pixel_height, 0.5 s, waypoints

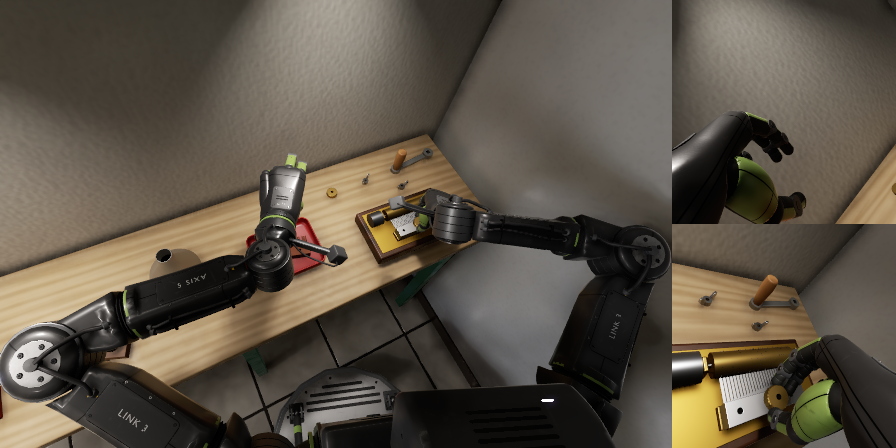R 276 710 412, -1 100 3, 31 -3 95, 20, tips 13 29 124, 24 64 125, 6 63 125, -10 41 57, -22 42 52. L -21 588 409, 1 76 65, -7 65 -76, 42, tips 15 -19 124, 24 -75 126, 6 -75 125, -10 -40 66, -22 -39 59. Base. Camera 799, 9 87 48, 99 -10 0

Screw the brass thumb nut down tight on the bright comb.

R419221088498633502485t505514496i499494499m500497499r500500500l500500500 L293184212500500500501t500500500i500499500m500500500r500500500l500500500 B500500500
